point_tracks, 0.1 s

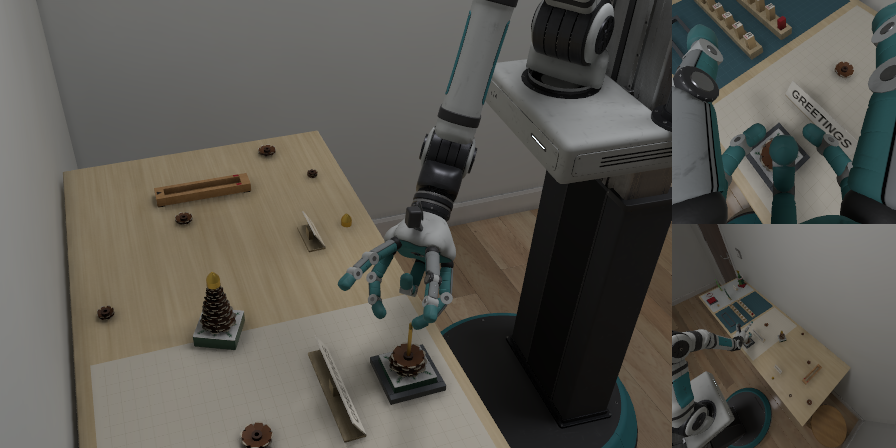R 91 127 1061, -31 93 -21, -35 9 93, 81, tips 0 -96 145, 104 -33 136, 17 23 147, 12 -17 94, -27 -9 147. Base. Camera 891, 0 -80 -60
0: (422.2, 233.8, 1.086)
1: (414.2, 312.8, 1.014)
2: (383.9, 311.2, 1.108)
3: (0.000, -0.096, 0.145)
4: (0.104, -0.033, 0.136)
5: (0.017, 0.023, 0.147)
6: (0.012, -0.017, 0.094)
7: (-0.027, -0.009, 0.147)
base: (0.000, 0.000, 0.000)

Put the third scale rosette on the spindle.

0: (399.0, 252.9, 1.073)
1: (381.4, 333.1, 1.003)
2: (357.8, 328.4, 1.100)
4: (0.103, -0.034, 0.136)
6: (0.012, -0.017, 0.093)
